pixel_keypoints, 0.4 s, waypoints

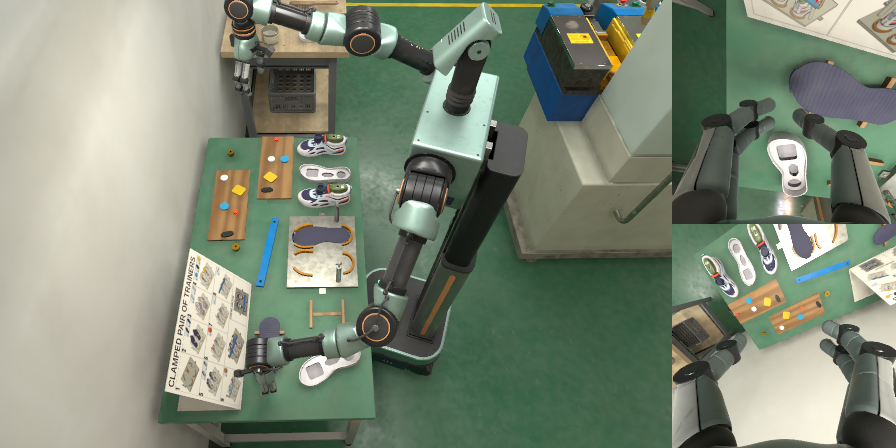R -239 -414 1281, -1 54 84, -36 78 -51, 83, tips 0 -51 145, 12 49 147, -12 49 147. L -200 459 1329, -2 54 84, -20 -82 53, 19, tips 0 18 145, 12 -17 146, -12 -17 146. Base. Camera 2323, 2 -54 -84

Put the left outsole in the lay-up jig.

R409228504425266505406302502t500500500i500500500m500500500 L428710501432719499432734503t500500500i500500500m500501500 B493506491
